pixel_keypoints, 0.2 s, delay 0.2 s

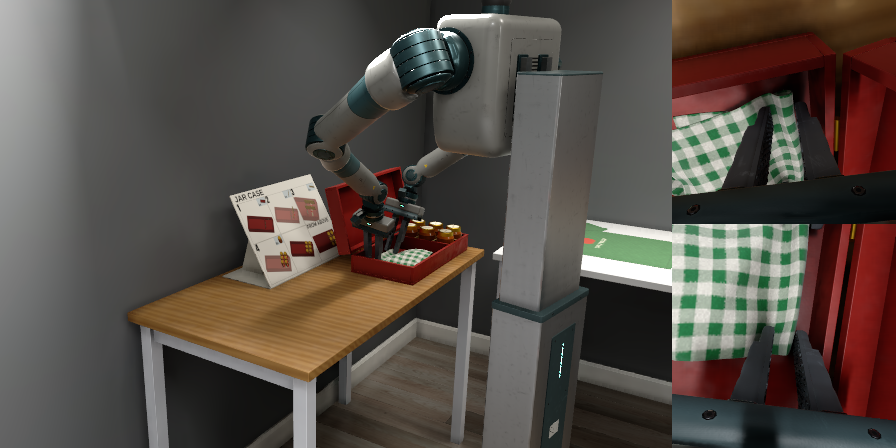R 191 85 2217, -28 96 8, -83 -29 48, 21. L 121 114 2109, 3 83 56, -83 -28 47, 24. Base. Camera 700, 1 -96 -26

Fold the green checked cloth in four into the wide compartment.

R571460495567513494554507497 L538484482532529482544535481 B500500500
